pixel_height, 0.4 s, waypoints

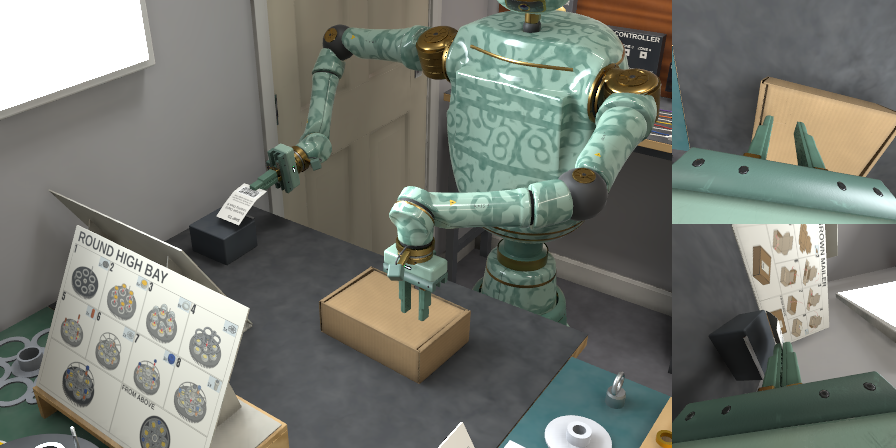R -227 861 1676, -68 17 -71, -11 -98 -14, 0. L 114 871 1177, 0 100 -1, -75 1 66, 30. Base. Camera 1000, -2 50 87, 100 4 0

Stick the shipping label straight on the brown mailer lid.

R291203150500501500499 L414308129 B500500500
